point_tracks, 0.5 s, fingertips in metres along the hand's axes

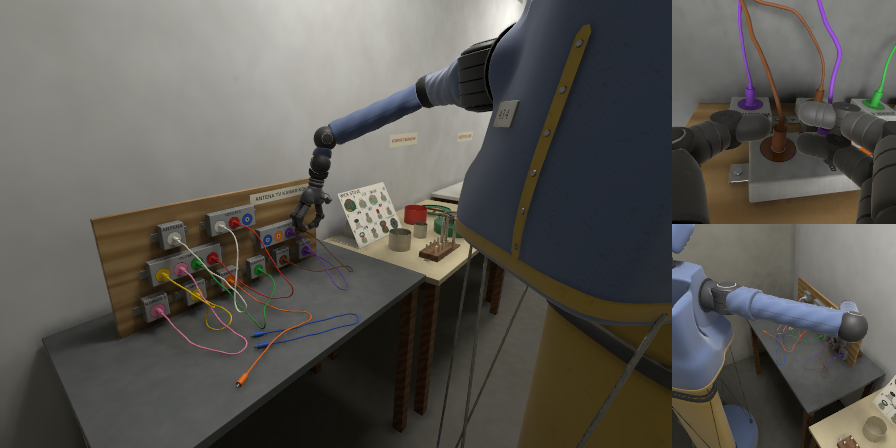R -119 19 1320, -23 94 26, -62 7 -78, 22, tips 0 -23 158, 15 22 160, -15 22 160. Base. Camera 610, 0 -95 -31
0: (311.5, 199.0, 1.289)
1: (308.8, 227.3, 1.336)
2: (301.5, 228.1, 1.303)
3 thumb: (0.000, -0.023, 0.158)
4 index: (0.015, 0.022, 0.160)
5 middle: (-0.015, 0.022, 0.160)
base: (0.000, 0.000, 0.000)

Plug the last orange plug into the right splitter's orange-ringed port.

0: (314.5, 202.7, 1.179)
1: (311.5, 233.7, 1.225)
2: (305.3, 235.3, 1.188)
3 thumb: (0.000, -0.023, 0.159)
base: (0.000, 0.000, 0.001)
